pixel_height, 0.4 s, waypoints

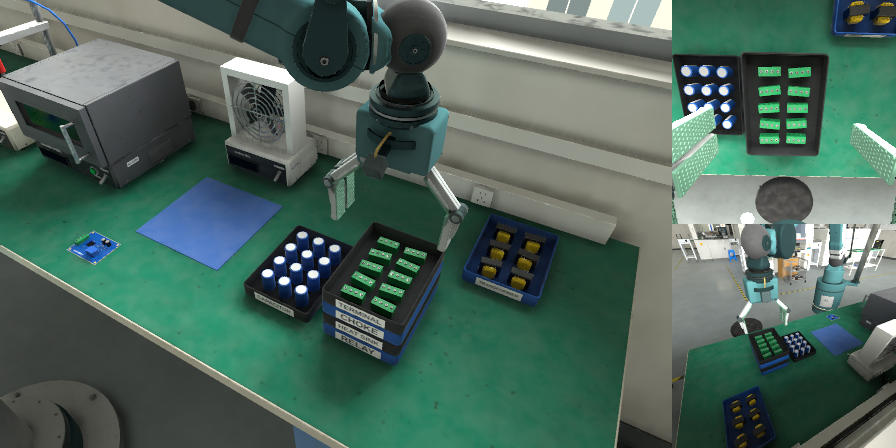R 89 506 552, 1 100 0, 87 0 -49, 164. Camera 721, 0 67 74, 100 0 0

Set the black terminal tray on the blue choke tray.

done
